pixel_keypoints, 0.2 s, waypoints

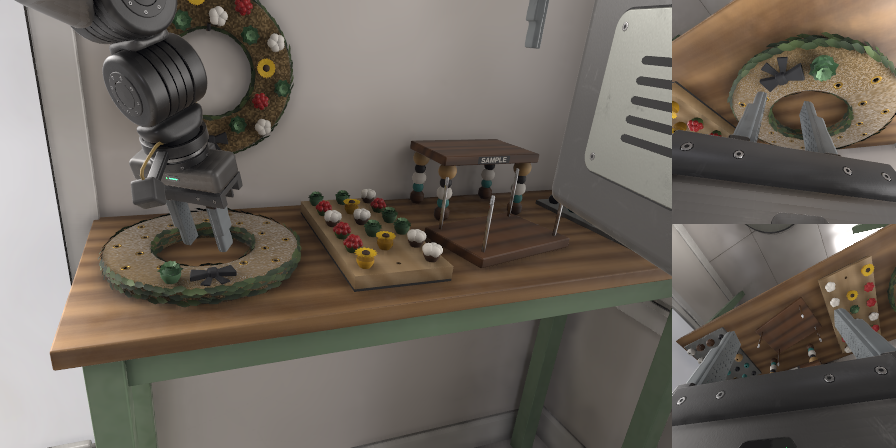R 289 -214 562, -5 93 37, -100 -2 -9, 110. L -164 16 609, 6 76 65, -95 -17 28, 40. Camera 328, 5 -93 -37

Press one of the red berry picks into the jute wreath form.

R772097501 L395394544392505537433515541
